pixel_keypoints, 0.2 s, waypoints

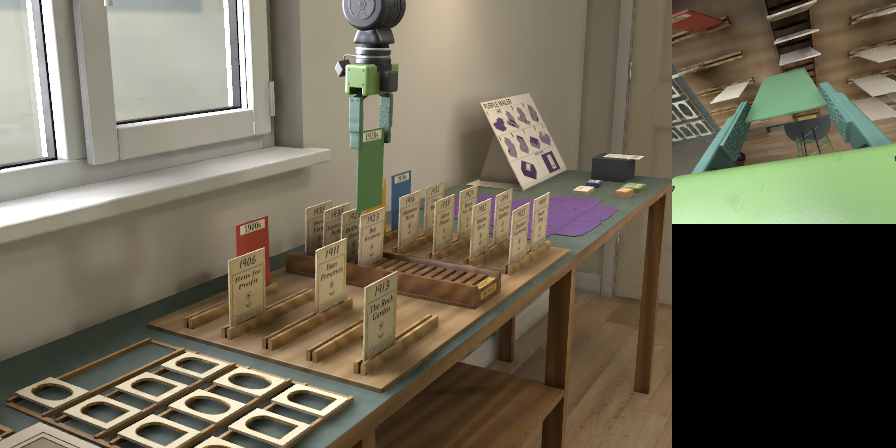R 65 -154 1438, -1 97 26, 56 -20 80, 89. Camera 489, -2 -97 -24

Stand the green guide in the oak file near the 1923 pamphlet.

R549304516533406518560394514
